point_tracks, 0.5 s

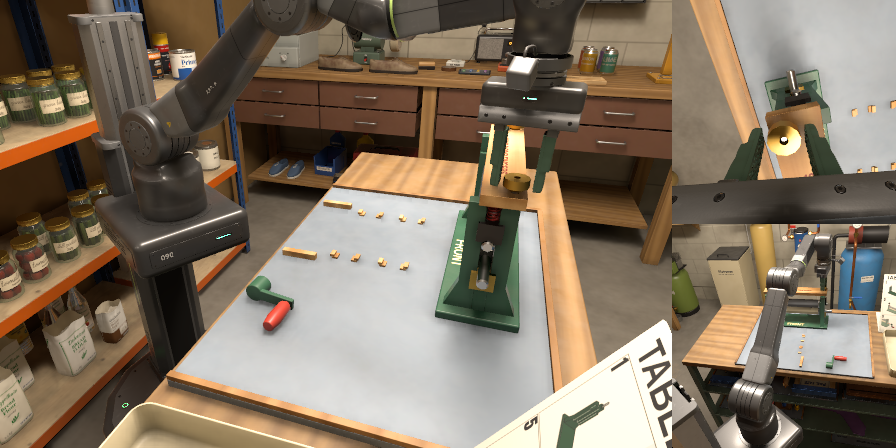R 233 -59 593, 1 88 47, -89 -20 41, 41. Base. Camera 468, -1 -88 -47
0: (534.0, 81.5, 0.537)
1: (541.7, 181.3, 0.581)
2: (491.8, 173.6, 0.606)
base: (0.000, 0.000, 0.000)

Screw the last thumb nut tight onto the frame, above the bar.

0: (534.0, 81.8, 0.537)
1: (532.3, 172.7, 0.607)
2: (499.6, 182.5, 0.580)
